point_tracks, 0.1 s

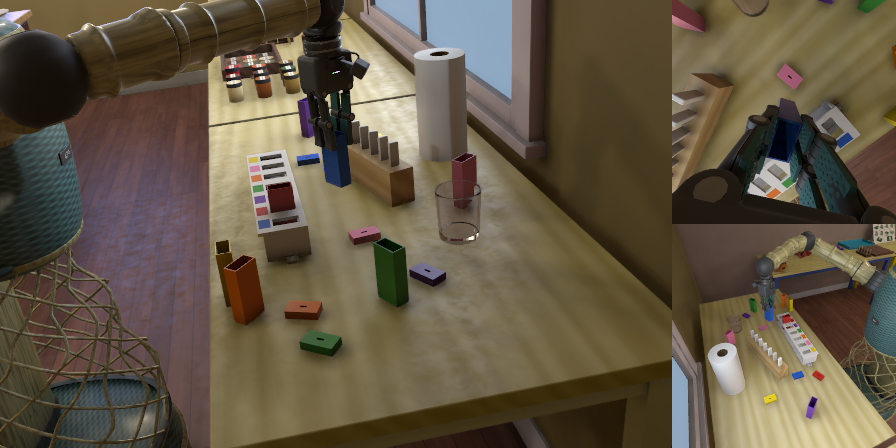R -5 -157 1236, 11 89 44, -78 36 -52, 24. Camera 604, -11 -89 -45
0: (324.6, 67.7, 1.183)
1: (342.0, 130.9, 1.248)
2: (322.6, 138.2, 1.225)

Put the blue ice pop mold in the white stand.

0: (314.9, 63.8, 1.170)
1: (330.7, 127.9, 1.236)
2: (315.5, 135.0, 1.211)
